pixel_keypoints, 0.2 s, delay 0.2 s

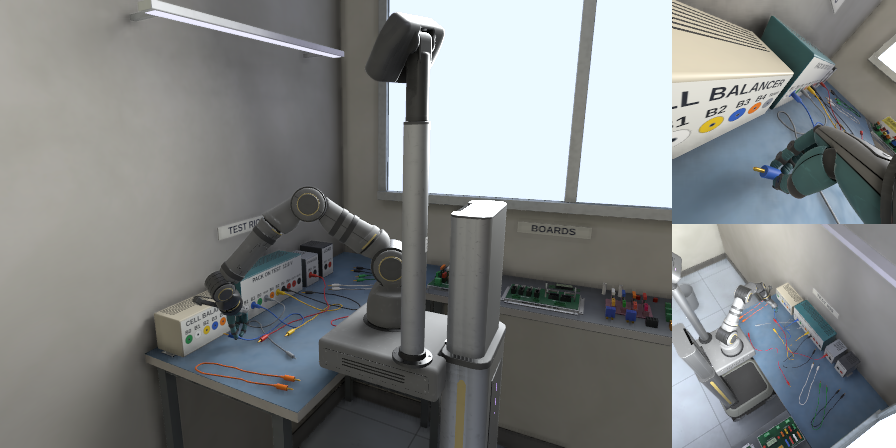R -292 321 1261, -11 97 23, 37 -18 91, 4, tips 6 32 104, 19 46 106, 3 52 106. Base. Camera 625, -2 -98 -22

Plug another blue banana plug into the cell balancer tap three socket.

R405621499401680501404676495t506516495i497489495m500494498 B500500500
